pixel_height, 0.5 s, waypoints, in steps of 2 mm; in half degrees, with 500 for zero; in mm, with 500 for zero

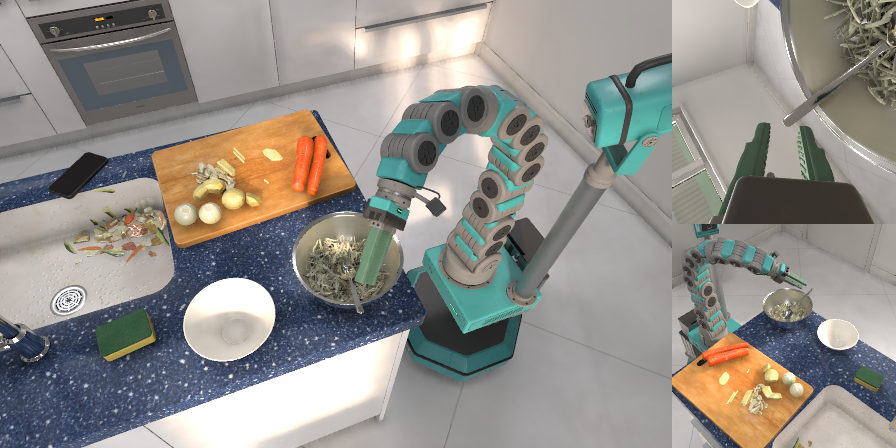R 52 679 408, -33 56 -76, 55 77 33, 24. Camera 1695, 0 79 61, 100 0 0

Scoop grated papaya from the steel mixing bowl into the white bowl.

R372281508539483557503
